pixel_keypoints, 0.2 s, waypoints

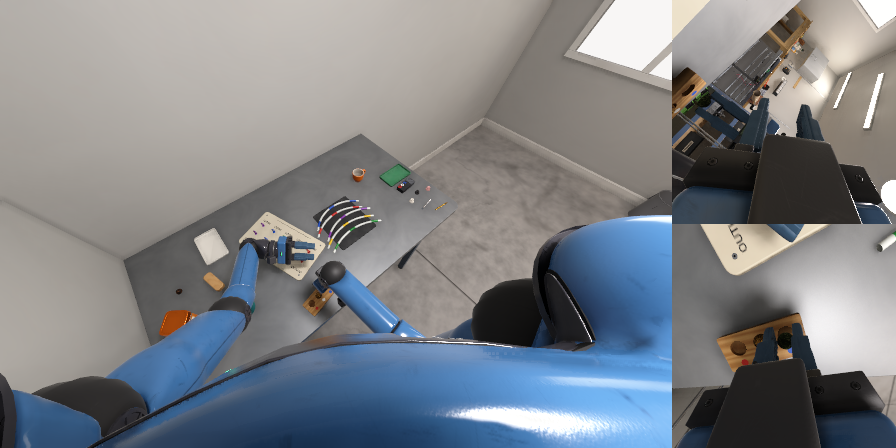R -48 227 864, -18 36 91, 73 -58 37, 21. L -93 104 844, 99 7 11, 11 -89 -45, 37. Base. Camera 907, 0 -54 -84

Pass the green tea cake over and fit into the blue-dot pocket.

R491582515484592516490584510 L442537501475530500474549500 B500500499
